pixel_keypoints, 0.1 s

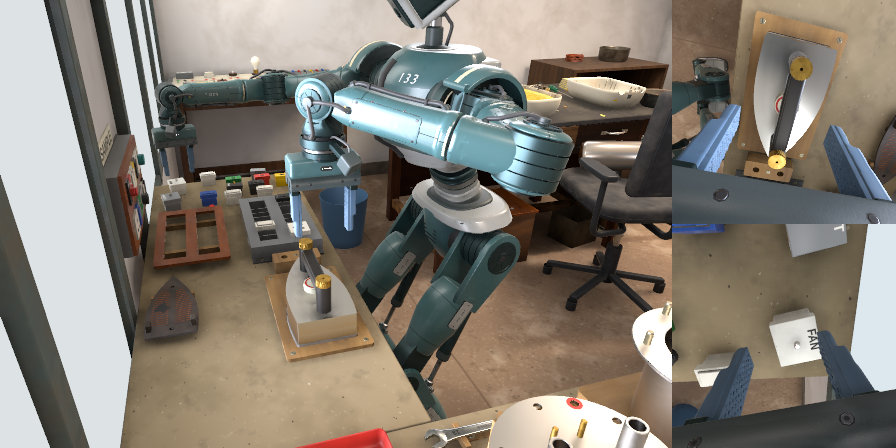R -444 -155 1403, 0 89 45, -90 20 -40, 58. L -20 2 813, 0 90 44, -96 12 -23, 75. Base. Camera 560, 0 -89 -45

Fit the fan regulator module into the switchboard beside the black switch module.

R334355503353414504326420503 L486396500 B500500500
